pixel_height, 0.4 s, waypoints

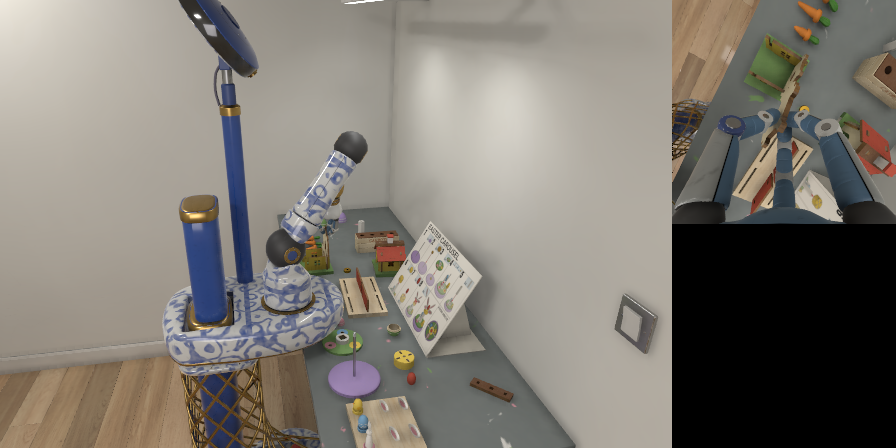R -40 757 1733, -13 94 33, 98 6 21, 2, tips 0 -13 146, 5 4 146, -6 4 145. Base. Camera 953, 0 39 92, 100 1 0

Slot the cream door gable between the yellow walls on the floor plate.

R306231169500498500498t500511494i488492492m511493493 B500500500
